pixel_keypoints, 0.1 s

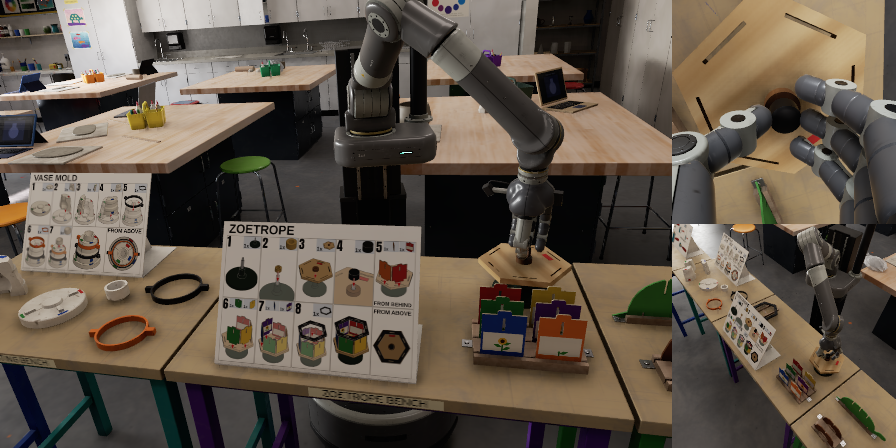R 442 50 1152, 11 85 52, 49 -50 71, 23, tips 0 -22 175, 30 17 177, 0 24 178, -30 17 176. Base. Camera 673, -7 -91 -40

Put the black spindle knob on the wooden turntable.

R691463501684534507691526492t500505499i500500499m500492497r500500500 B500500500
